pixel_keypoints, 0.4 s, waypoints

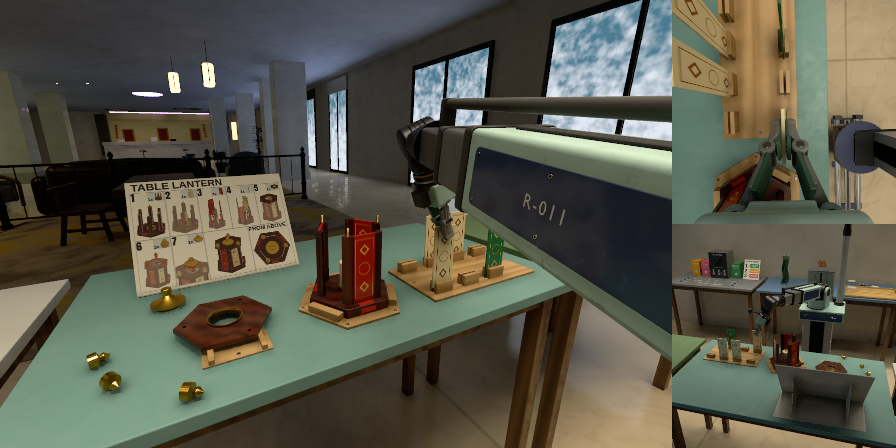R 253 17 717, 38 83 41, 44 22 -87, 3. Camera 365, -2 -97 -26

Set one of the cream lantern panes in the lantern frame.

R590372421592448444599448458
